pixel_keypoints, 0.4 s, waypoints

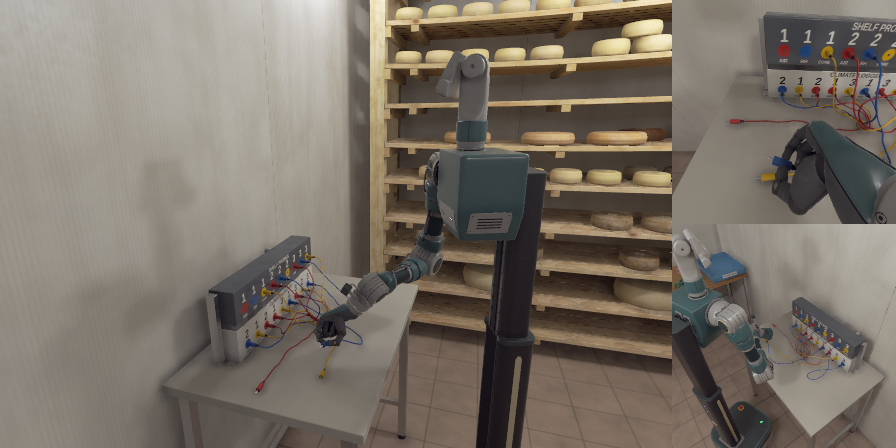R -30 358 1149, -24 95 -21, -78 -6 63, 2, tips 18 34 106, 19 57 108, 7 44 64, -10 42 58, -22 41 53. Base. Camera 733, -2 -96 -27

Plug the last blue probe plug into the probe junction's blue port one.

R492606515479664523476662521t500503499i501496498m500500501r500500499l501499499 B500500500
